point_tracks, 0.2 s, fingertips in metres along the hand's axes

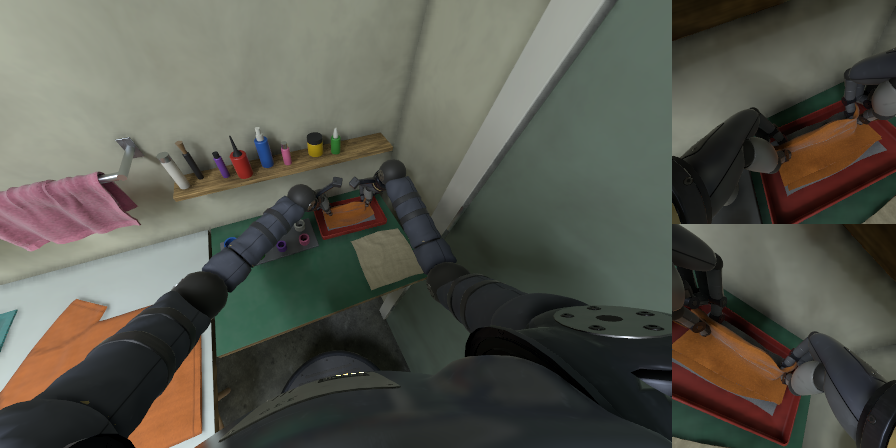R 105 -72 815, -1 70 72, -29 -69 66, 0, tips 7 47 122, 17 51 124, 7 45 62, -10 43 56, -22 42 50. L -20 -44 795, 42 54 73, 24 71 -66, 0, tips 12 -42 123, 17 -53 125, 7 -45 63, -10 -43 55, -22 -42 51. Base. Camera 652, 0 -59 -81
0: (367.8, 175.2, 0.729)
1: (365.0, 205.0, 0.808)
2: (362.9, 201.6, 0.822)
3 thumb: (0.007, 0.047, 0.122)
4 index: (0.017, 0.051, 0.124)
5 middle: (0.007, 0.045, 0.062)
6 ring: (-0.010, 0.043, 0.056)
7 little: (-0.022, 0.042, 0.050)
10: (312.6, 188.6, 0.707)
11: (330.0, 212.4, 0.789)
12: (328.7, 208.6, 0.802)
13 thumb: (0.012, -0.042, 0.123)
14 index: (0.017, -0.053, 0.125)
15 middle: (0.007, -0.045, 0.063)
16 ring: (-0.010, -0.043, 0.055)
17 little: (-0.022, -0.042, 0.051)
base: (0.000, 0.000, 0.000)

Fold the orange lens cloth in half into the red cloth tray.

0: (367.6, 174.6, 0.733)
1: (365.1, 204.5, 0.811)
2: (363.0, 201.1, 0.824)
3 thumb: (0.019, 0.074, 0.107)
4 index: (0.023, 0.024, 0.108)
5 middle: (0.006, 0.045, 0.063)
6 ring: (-0.011, 0.044, 0.055)
7 little: (-0.021, 0.041, 0.050)
10: (311.6, 188.0, 0.711)
11: (329.1, 212.0, 0.792)
12: (327.8, 208.2, 0.805)
13 thumb: (0.019, -0.072, 0.108)
14 index: (0.022, -0.024, 0.108)
16 ring: (-0.010, -0.043, 0.056)
